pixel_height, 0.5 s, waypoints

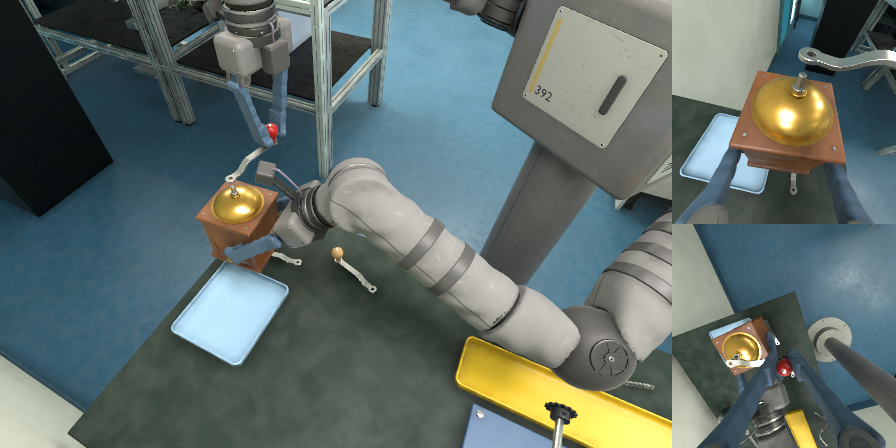R -107 368 500, 0 100 0, 60 0 80, 14. L -149 516 418, -72 64 28, 37 0 93, 95. Camera 644, 0 77 64, 100 1 0

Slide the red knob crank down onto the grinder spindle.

R270136266500498500486 L251229129500500500490
